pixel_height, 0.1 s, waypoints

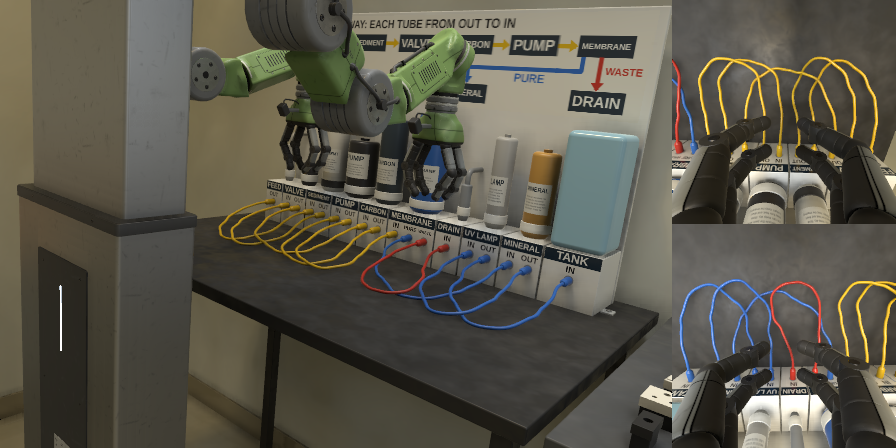R 197 161 1115, 0 100 0, -75 0 66, 29, tips 18 -22 147, 18 22 147, -18 23 147, -18 -22 147. L -60 161 1337, 0 100 0, -76 0 65, 28, tips 18 22 147, 18 -22 147, -18 -22 147, -18 22 147. Base. Camera 351, 2 21 98, 100 -9 0

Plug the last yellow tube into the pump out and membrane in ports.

done
